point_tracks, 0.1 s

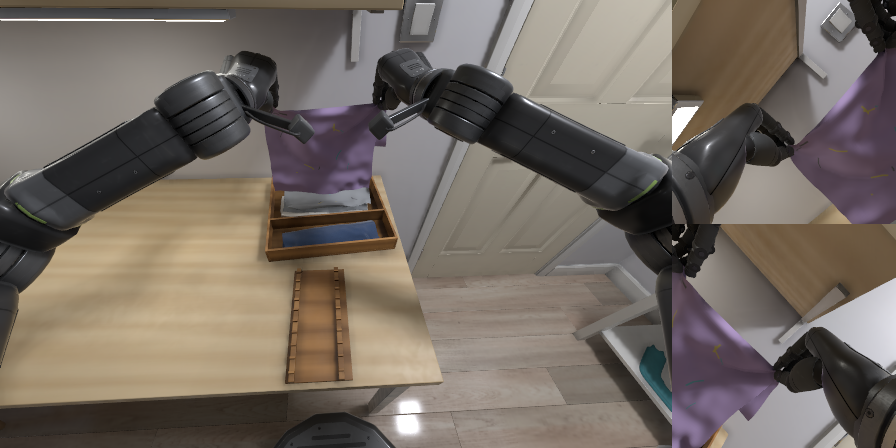R 89 -249 469, -11 -7 99, -35 -93 -10, 0, tips 15 38 125, 22 49 125, 3 48 126, -12 46 122, -28 49 109. L -127 -230 448, -10 -7 99, -20 98 5, 0, tips 15 -38 126, 23 -51 126, 4 -51 126, -12 -47 122, -28 -49 109. Base. Head -3 36. Camera 496, 1 -69 -72
0: (403.3, 61.3, 0.350)
1: (381.2, 103.2, 0.470)
2: (377.9, 93.3, 0.468)
3: (0.015, 0.038, 0.125)
4: (0.022, 0.049, 0.125)
5: (0.003, 0.048, 0.126)
6: (-0.012, 0.046, 0.122)
7: (-0.028, 0.049, 0.109)
10: (253.3, 64.7, 0.329)
11: (267.7, 107.7, 0.449)
12: (269.6, 97.1, 0.448)
13: (0.015, -0.038, 0.126)
14: (0.023, -0.051, 0.126)
15: (0.004, -0.051, 0.126)
16: (-0.012, -0.047, 0.122)
17: (-0.028, -0.049, 0.109)
base: (0.000, 0.000, 0.000)
head: (-0.053, 0.629)

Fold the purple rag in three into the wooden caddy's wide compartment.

0: (403.2, 61.3, 0.350)
1: (381.2, 103.2, 0.470)
2: (377.9, 93.3, 0.468)
3: (0.016, 0.050, 0.120)
4: (0.021, 0.042, 0.123)
5: (0.004, 0.045, 0.124)
6: (-0.012, 0.047, 0.122)
7: (-0.028, 0.050, 0.109)
10: (252.9, 64.7, 0.329)
11: (267.4, 107.7, 0.449)
12: (269.3, 97.2, 0.448)
13: (0.016, -0.052, 0.121)
14: (0.021, -0.042, 0.123)
15: (0.005, -0.047, 0.124)
16: (-0.013, -0.048, 0.122)
head: (-0.053, 0.631)
